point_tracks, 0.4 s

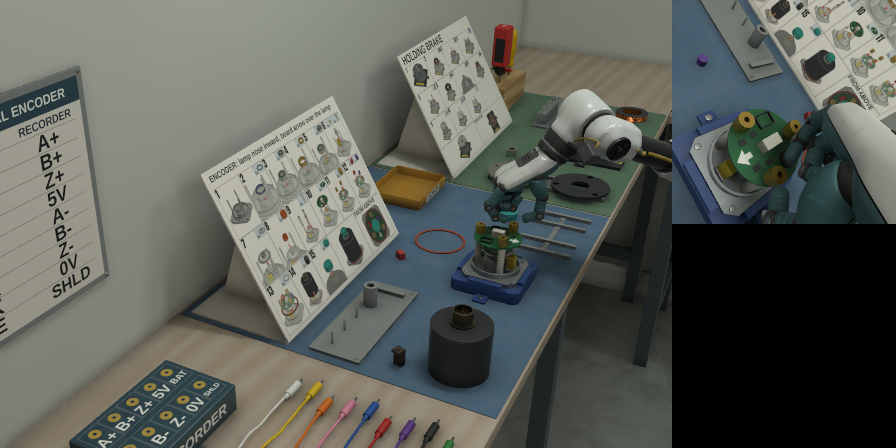R 315 -1 1500, 0 89 46, -100 1 -2, 13, tips 17 27 106, 17 67 108, 6 43 75, -10 40 66, -21 39 60. Base. Camera 797, 0 -89 -46
0: (520.1, 160.1, 1.445)
1: (522.4, 222.6, 1.500)
2: (504.0, 222.8, 1.500)
3: (0.017, 0.027, 0.106)
4: (0.017, 0.067, 0.108)
5: (0.006, 0.043, 0.075)
6: (-0.010, 0.040, 0.066)
7: (-0.021, 0.039, 0.060)
base: (0.000, 0.000, 0.000)

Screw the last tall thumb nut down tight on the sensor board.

0: (519.4, 162.1, 1.446)
1: (521.8, 224.4, 1.502)
2: (503.5, 224.6, 1.501)
4: (0.017, 0.066, 0.108)
